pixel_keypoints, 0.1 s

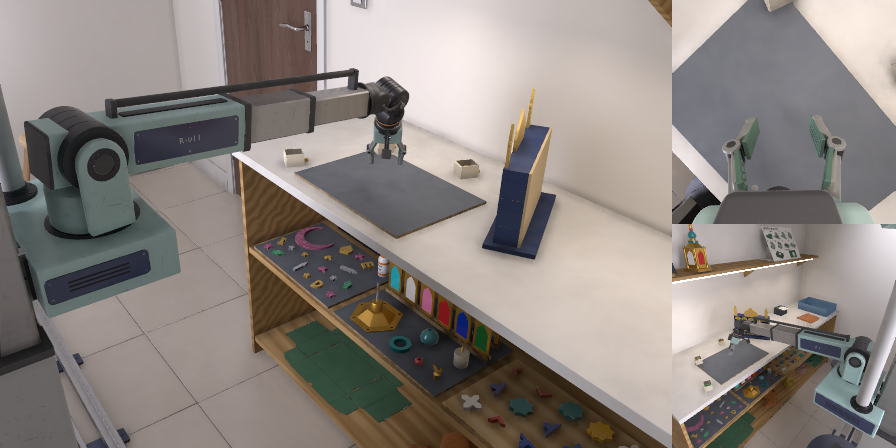R 134 -175 1785, 2 59 81, 100 3 -4, 64. Base. Camera 801, 1 -87 -49

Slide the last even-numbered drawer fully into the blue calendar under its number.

R544350509524399504554396512 B500500500
